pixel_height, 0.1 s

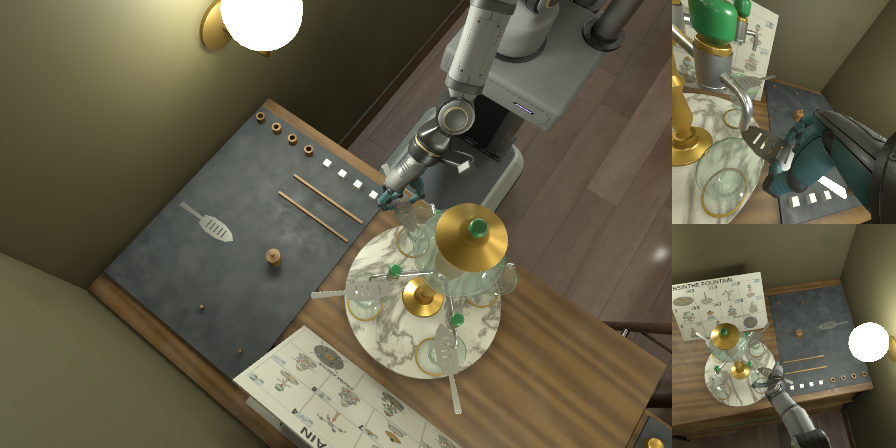R 127 885 361, 11 94 -31, -95 1 -32, 21, tips 14 16 91, 14 61 91, 5 37 58. Base. Camera 1044, 0 94 34, 100 0 0

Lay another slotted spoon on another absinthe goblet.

R416205152501519499496t500502499i500496499m500500500 B500500500
